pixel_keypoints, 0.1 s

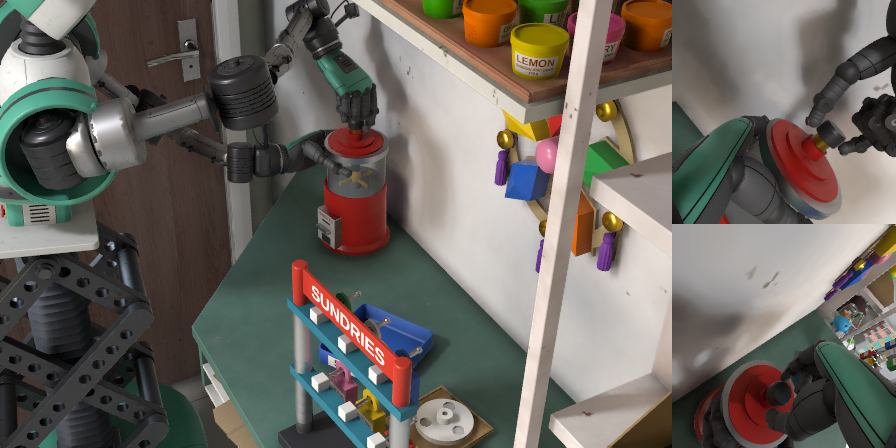R 37 -194 1821, 1 81 58, 74 39 -55, 22, tips 15 21 124, 15 73 125, 6 43 74, -9 40 66, -21 39 60. L 35 -130 1865, 95 28 -11, -25 55 -79, 96, tips 15 14 122, 21 -111 120, 4 -111 124, -13 -110 120, -28 -104 102. Base. Camera 1147, 0 -82 -57

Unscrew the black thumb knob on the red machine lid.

R519258501511340500526349501t500504500i500497500m500500500r500500500l500500500 L458373500510420501524377499t498474504i500507502m500516502r501507502l500502501 B500500500
